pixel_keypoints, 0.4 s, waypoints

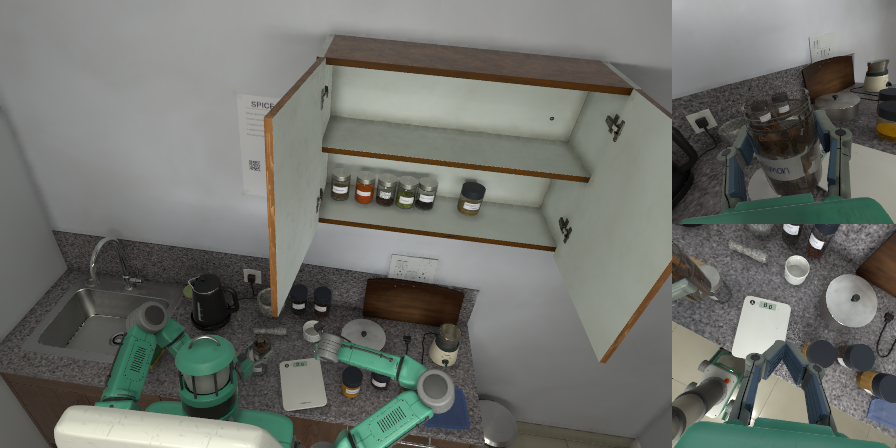R -50 461 1549, -15 36 92, 98 -6 18, 0. L -275 465 1640, 59 -46 66, 80 40 -45, 67. Base. Camera 2448, 6 -80 -60

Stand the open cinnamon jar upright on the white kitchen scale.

R489687500482691500488690500 L403714500433689502419675498 B484448485
